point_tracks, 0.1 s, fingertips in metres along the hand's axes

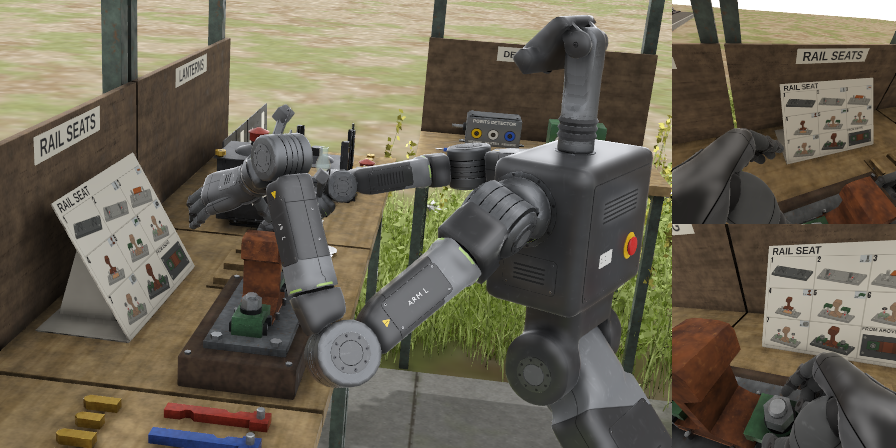R -130 84 1843, -14 92 -36, -99 -10 13, 29, tips 15 16 124, 15 77 125, 6 43 74, -10 40 66, -21 39 59. L -171 -18 1546, 5 54 84, 99 10 -13, 96, tips 15 12 123, 21 -106 124, 4 -106 125, -13 -107 122, -28 -104 102. Base. Camera 794, 6 -95 -31
0: (280.1, 210.0, 1.886)
1: (282.2, 266.2, 1.840)
2: (258.3, 263.6, 1.846)
3 thumb: (0.015, 0.016, 0.124)
4 index: (0.015, 0.077, 0.125)
5 middle: (0.006, 0.043, 0.074)
6 ring: (-0.010, 0.040, 0.066)
7 little: (-0.021, 0.039, 0.059)
10: (222.2, 170.4, 1.445)
11: (267.0, 215.6, 1.539)
12: (199.9, 208.6, 1.553)
13 thumb: (0.015, 0.012, 0.123)
14 index: (0.021, -0.106, 0.124)
15 middle: (0.004, -0.106, 0.125)
16 ring: (-0.013, -0.107, 0.122)
17 little: (-0.028, -0.104, 0.102)
base: (0.000, 0.000, 0.000)

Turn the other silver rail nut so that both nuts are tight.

0: (280.2, 209.6, 1.886)
1: (281.1, 265.8, 1.840)
2: (259.5, 263.4, 1.846)
3 thumb: (0.015, 0.021, 0.124)
4 index: (0.015, 0.072, 0.125)
10: (222.3, 170.4, 1.445)
11: (267.1, 215.6, 1.539)
12: (199.9, 208.5, 1.553)
